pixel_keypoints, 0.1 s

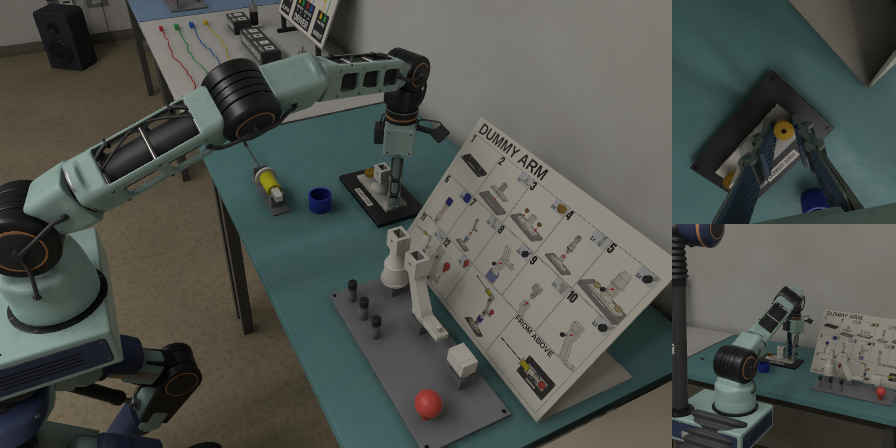R 127 -66 1132, 0 77 64, -14 63 -76, 25. Base. Camera 716, 0 -77 -64

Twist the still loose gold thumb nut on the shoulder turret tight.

R561381499562447494552458505 B500500500
